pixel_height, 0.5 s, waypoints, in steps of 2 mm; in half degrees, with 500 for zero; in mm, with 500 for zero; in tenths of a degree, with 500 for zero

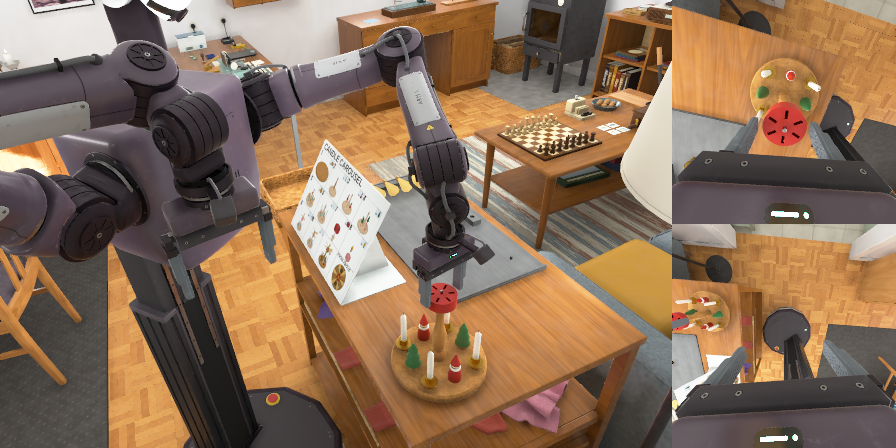R -183 409 496, 0 100 0, -85 0 -53, 110. L 149 656 685, 0 100 0, -85 0 -52, 73. Base. Camera 1651, -5 57 82, 100 9 0

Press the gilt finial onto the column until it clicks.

R229269621 L445259508500500501463 B500500500
